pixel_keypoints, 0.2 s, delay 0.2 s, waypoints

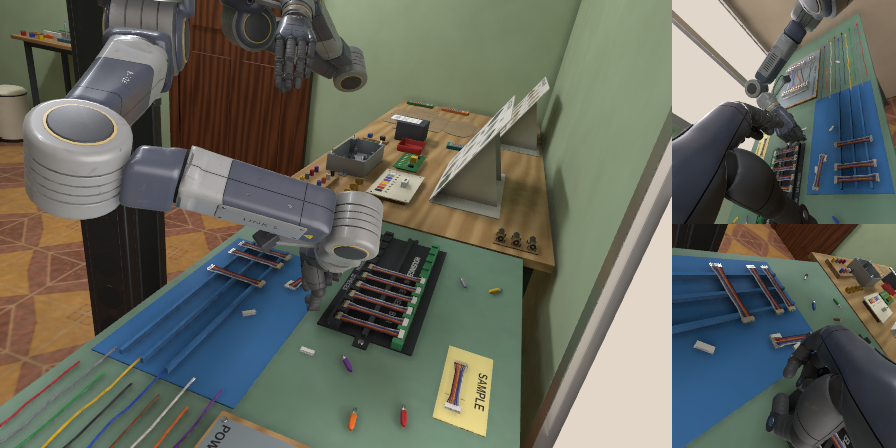R -44 119 761, -15 85 50, -18 -52 83, 8, tips 17 30 107, 18 64 108, 7 44 74, -10 40 66, -21 40 59. L -102 -268 909, -10 98 19, -9 -20 98, 96, tips 15 12 123, 21 -106 124, 4 -106 125, -13 -107 122, -28 -104 102. Base. Camera 490, 12 -89 -44

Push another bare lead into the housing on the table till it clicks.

R483486599474578597464564584t500500499i500499500m500500500r500500500l500500499 L452193501 B500500500
